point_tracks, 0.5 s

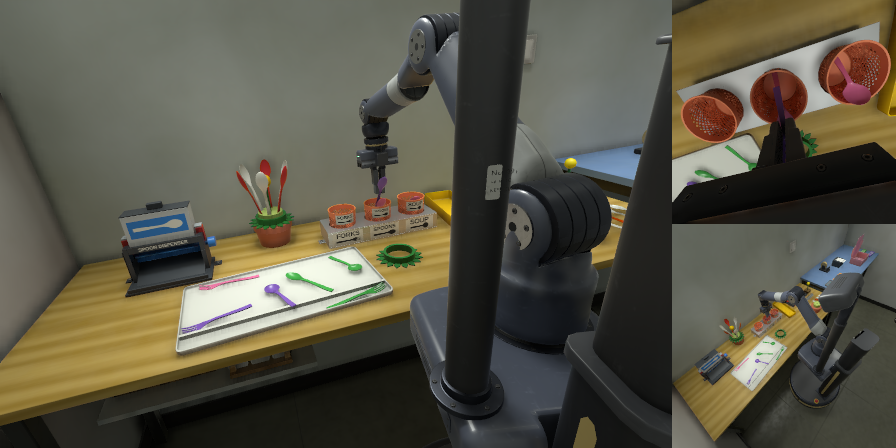R 129 -104 1029, 11 94 34, 96 -18 20, 7. Base. Camera 468, -9 -91 -39
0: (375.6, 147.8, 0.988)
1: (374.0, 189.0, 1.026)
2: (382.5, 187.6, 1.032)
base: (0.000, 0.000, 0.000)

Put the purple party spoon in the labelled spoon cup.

0: (372.3, 161.4, 1.039)
1: (372.7, 201.1, 1.061)
2: (380.4, 199.8, 1.066)
